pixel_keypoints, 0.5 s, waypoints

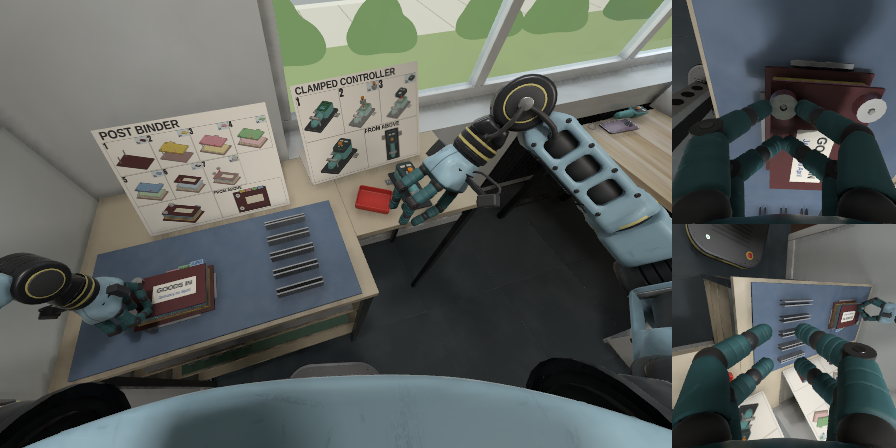R 130 -23 464, -53 63 57, -76 -5 -64, 19, tips 19 -18 131, 19 18 131, -19 18 131, -19 -18 131. L -445 196 567, 8 52 85, -34 -79 51, 19, tips 19 17 131, 19 -18 131, -19 -7 127, -19 5 127. Base. Camera 651, 0 -55 -84

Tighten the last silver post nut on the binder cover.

R621405499574481496564478503i500500500m500500500r500500500 L255609495305625486300642498t500488496i500518493m500507497r500494497
